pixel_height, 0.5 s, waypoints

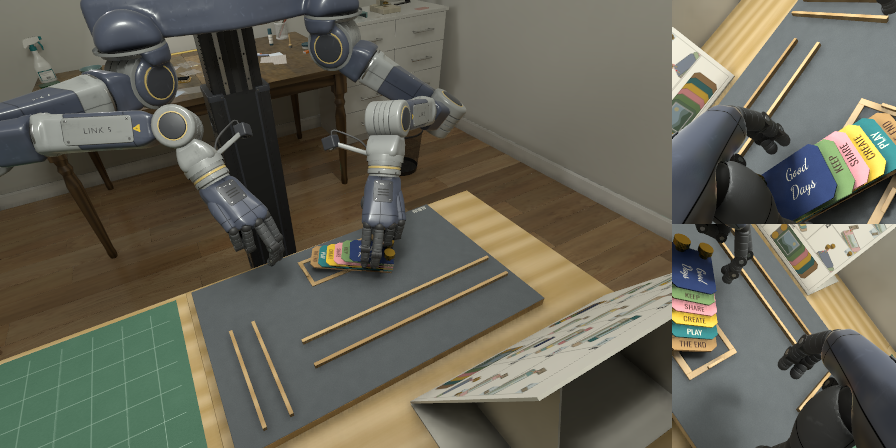R -171 455 529, 0 100 1, 78 1 -63, 73, tips 15 3 124, 24 91 125, 6 91 125, -10 40 66, -22 39 60. L 32 502 574, -11 99 7, 5 -6 100, 74, tips 15 -2 124, 24 -91 126, 6 -92 125, -10 -40 66, -22 -39 60. Base. Camera 571, -4 61 79, 100 6 0

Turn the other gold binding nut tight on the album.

R256246116500500500499t500501500i500500500m500500500r500500500l501501500 L367250051500500500501t500500500i500500500m500500500r500500500l500500500 B500500500
